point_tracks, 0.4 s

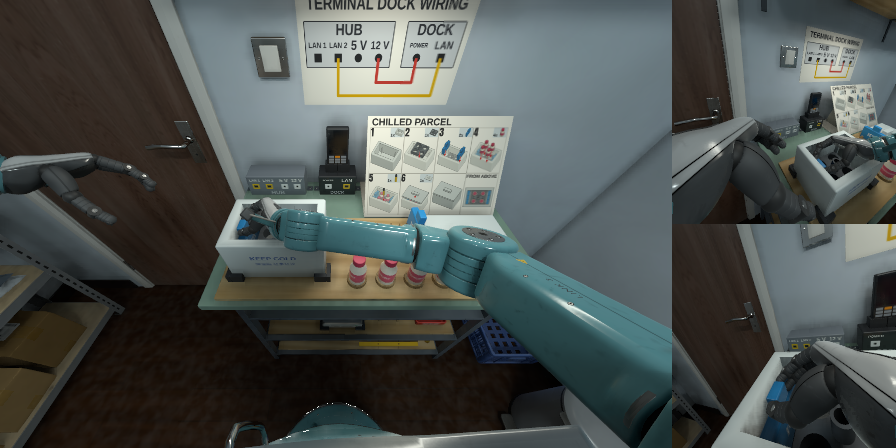R -221 3 543, -81 40 43, 1 -72 69, 26, tips 15 27 124, 21 68 125, 4 69 125. L -380 -46 411, 70 56 45, -14 72 -68, 82, tips 16 2 125, 21 -95 125, 4 -95 125. Base. Head -3 47. Camera 525, 0 -68 -73
0: (278.5, 202.9, 0.491)
1: (240.9, 231.6, 0.527)
2: (246.6, 217.7, 0.559)
3: (0.015, 0.027, 0.124)
4: (0.021, 0.068, 0.125)
5: (0.004, 0.069, 0.125)
10: (43.9, 152.4, 0.357)
11: (104.7, 217.7, 0.376)
12: (147.5, 181.5, 0.445)
13: (0.016, 0.002, 0.125)
14: (0.021, -0.095, 0.125)
15: (0.004, -0.095, 0.125)
base: (0.000, 0.000, 0.000)
head: (-0.052, 0.820)

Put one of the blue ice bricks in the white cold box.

0: (280.2, 201.1, 0.488)
1: (242.0, 230.6, 0.522)
2: (248.0, 215.8, 0.557)
3: (0.015, 0.026, 0.124)
4: (0.021, 0.070, 0.125)
5: (0.004, 0.070, 0.125)
10: (58.8, 146.3, 0.354)
11: (126.5, 206.1, 0.384)
12: (155.0, 181.2, 0.432)
13: (0.015, -0.014, 0.125)
14: (0.021, -0.079, 0.125)
15: (0.004, -0.079, 0.126)
head: (-0.053, 0.820)
